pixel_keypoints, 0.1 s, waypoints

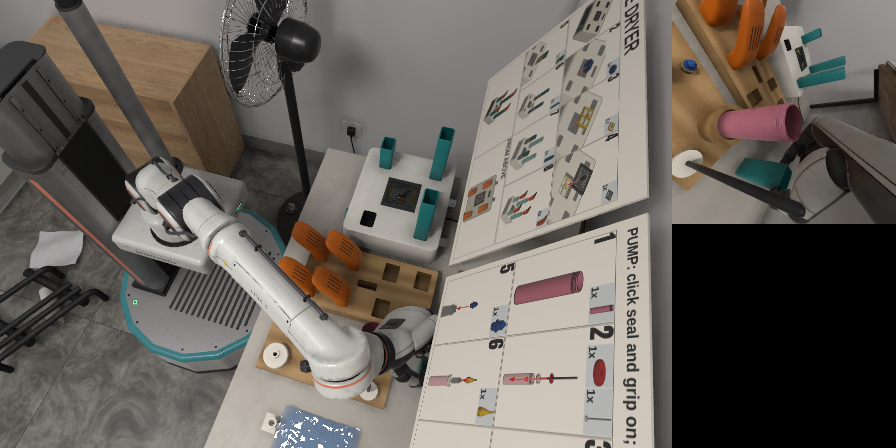R 175 270 862, 54 67 52, 35 -73 58, 20, tips 22 38 176, 22 96 178, 9 62 98, -14 57 88, -30 57 79. Base. Camera 979, -4 -50 -87

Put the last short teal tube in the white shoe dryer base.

R555626494583687500587670490t502523494i503475493m500500496r500500496l500501497 B500500500
